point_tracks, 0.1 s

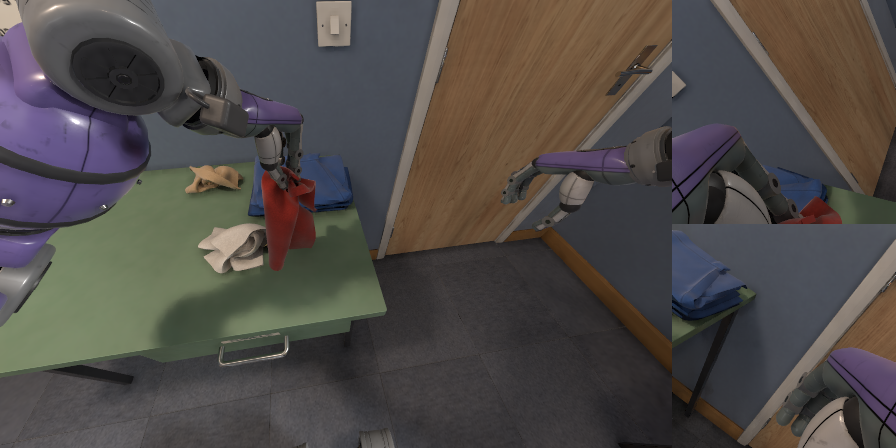R 328 -25 390, -7 67 74, -25 -73 64, 51, tips 15 14 124, 21 80 126, 4 80 126, -13 80 121. L -70 -76 346, 6 58 81, -49 73 -48, 5, tips 12 -30 126, 23 -48 125, 4 -52 126, -13 -48 122. Base. Head -9 49. Camera 1244, 0 -66 -75
0: (585.4, 144.6, 0.301)
1: (540.6, 223.5, 0.367)
2: (508.5, 195.5, 0.412)
3: (0.015, 0.014, 0.124)
4: (0.021, 0.080, 0.126)
5: (0.004, 0.080, 0.126)
6: (-0.013, 0.080, 0.121)
10: (265.7, 91.4, 0.249)
11: (284.9, 178.6, 0.340)
12: (294.4, 168.6, 0.352)
13: (0.012, -0.030, 0.126)
14: (0.023, -0.048, 0.125)
15: (0.004, -0.052, 0.126)
16: (-0.013, -0.048, 0.122)
base: (0.000, 0.000, 0.000)
head: (-0.152, 0.851)

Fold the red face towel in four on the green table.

10: (251.9, 56.7, 0.222)
11: (279.4, 158.2, 0.318)
12: (286.4, 149.3, 0.328)
13: (0.017, -0.055, 0.118)
14: (0.020, -0.038, 0.121)
15: (0.005, -0.044, 0.122)
16: (-0.013, -0.048, 0.121)
